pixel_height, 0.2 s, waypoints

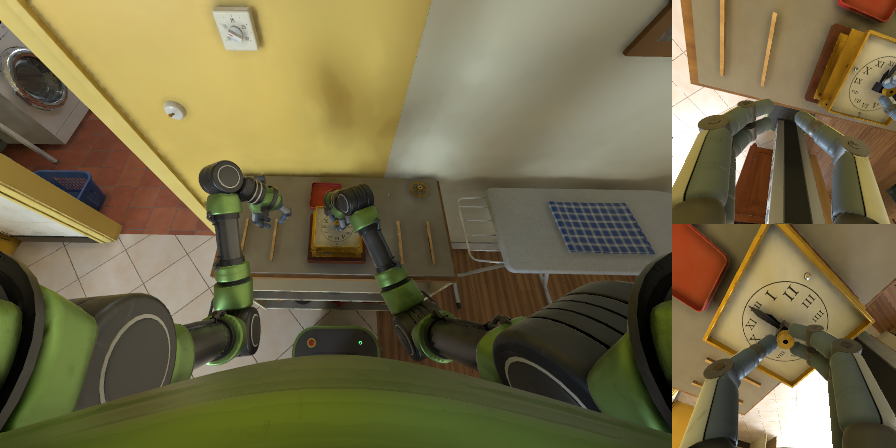R 3 786 409, 0 100 0, 67 0 -74, 12, tips 0 -15 145, 12 13 147, -12 13 146. L -188 690 361, 0 100 0, 99 0 15, 23, tips 0 21 145, 12 -20 147, -12 -20 147. Base. Head 0 63. Camera 953, 0 89 45, 100 0 0

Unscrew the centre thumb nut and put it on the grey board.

R336221167500446500488t500504498i500496499m500497499 L273220263501500500501t500500500i500500500m500500500 B500499500 E504499
